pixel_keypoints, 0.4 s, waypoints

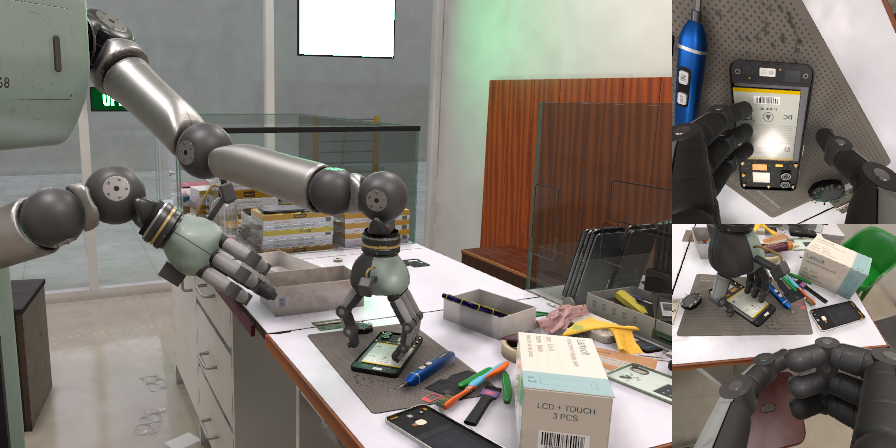R -98 91 892, 81 55 21, 27 -3 -96, 0, tips 0 0 145, 23 11 108, 0 11 108, -23 11 108. L 66 187 1033, -2 98 21, -93 -9 36, 61, tips 0 41 145, 23 -39 146, 0 -38 146, -23 -38 147. Camera 417, 1 -98 -20

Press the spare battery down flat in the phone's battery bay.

R354526500t500500500i500500500m500500500r500500500 L541568501513670502565683500t500500500i500500500m500500500r500500500
